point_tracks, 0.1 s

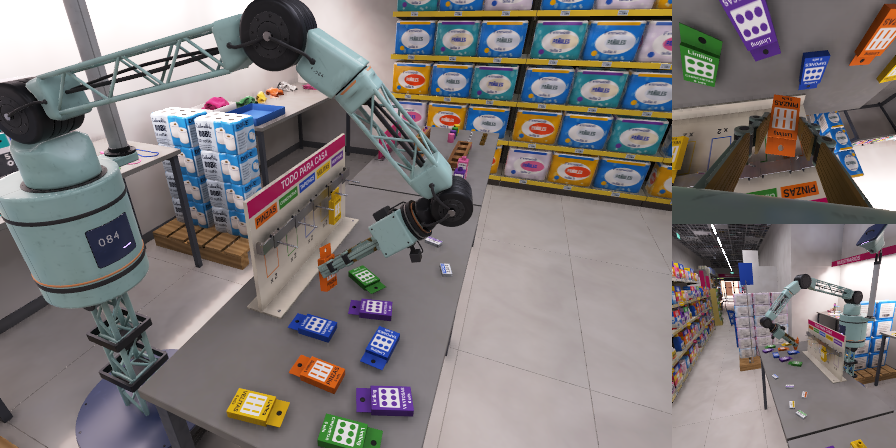R -4 104 974, -73 45 51, -47 21 -86, 55. Base. Camera 1574, -1 -87 -50
0: (370.0, 243.7, 0.912)
1: (340.2, 259.3, 1.006)
2: (326.4, 268.2, 0.942)
base: (0.000, 0.000, 0.000)

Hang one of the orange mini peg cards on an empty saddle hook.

0: (356.8, 251.4, 0.902)
1: (324.5, 256.5, 0.997)
2: (311.4, 270.4, 0.937)
